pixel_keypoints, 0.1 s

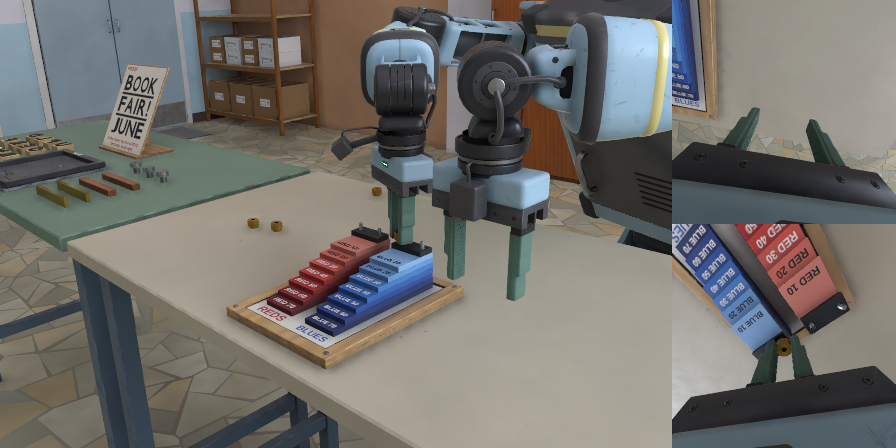R 96 13 976, 4 94 34, -34 -31 89, 19. L 160 56 712, 4 94 34, 68 22 -70, 66. Base. Camera 434, -5 -94 -33

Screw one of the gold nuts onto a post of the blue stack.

R563393499563515508564507492 L651415500 B500500500
